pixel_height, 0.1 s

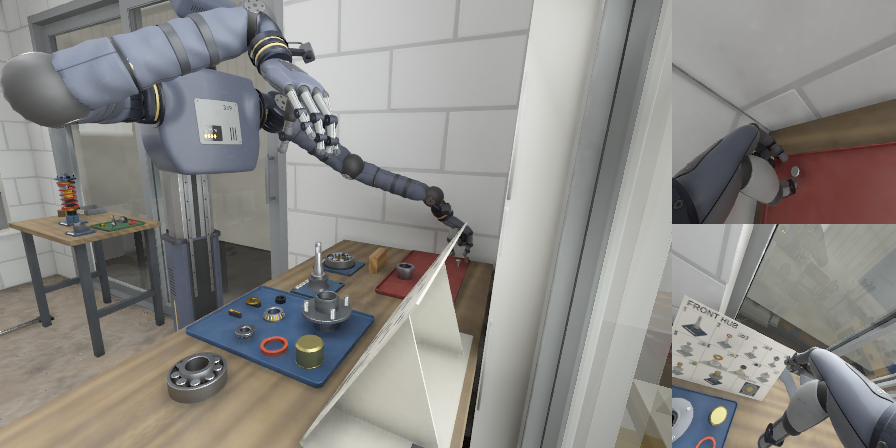R -49 7 541, 0 100 0, 74 0 -67, 96, tips 15 -12 123, 21 106 124, 4 106 125, -13 107 122, -28 104 102. L 442 370 1093, 0 100 0, -100 0 4, 14, tips 15 -26 125, 15 -68 126, 6 -43 74, -9 -40 66, -22 -39 60. Base. Camera 426, 0 24 97, 100 -2 0

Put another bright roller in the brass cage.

R305146419 L458256040500500500499t500500500i500500500m500500500r500500500l501501500 B500500500
